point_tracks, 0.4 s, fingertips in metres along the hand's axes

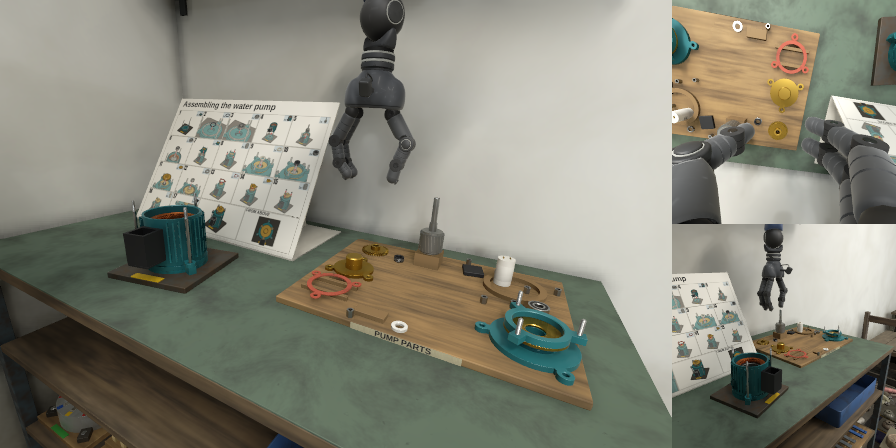R 62 -106 653, -7 96 28, -92 -17 35, 64, tips 0 -51 177, 15 37 178, -15 35 178. Base. Camera 303, 4 -95 -30
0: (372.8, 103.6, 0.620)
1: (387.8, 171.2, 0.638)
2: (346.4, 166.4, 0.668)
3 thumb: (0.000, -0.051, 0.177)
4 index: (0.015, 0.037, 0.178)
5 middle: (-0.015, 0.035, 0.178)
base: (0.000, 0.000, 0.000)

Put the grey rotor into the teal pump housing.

0: (432.3, 113.4, 0.634)
1: (437.3, 178.0, 0.661)
2: (411.6, 175.3, 0.679)
3 thumb: (0.000, -0.030, 0.177)
4 index: (0.015, 0.019, 0.178)
5 middle: (-0.015, 0.023, 0.178)
